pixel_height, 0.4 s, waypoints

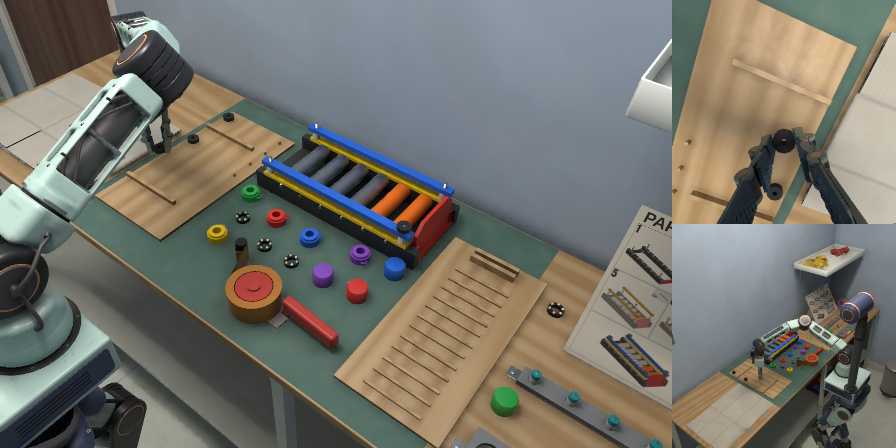R -399 832 1105, 0 100 0, -100 0 0, 28. Base. Camera 924, 2 70 71, 100 -2 0

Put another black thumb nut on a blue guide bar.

R187129143500410500472
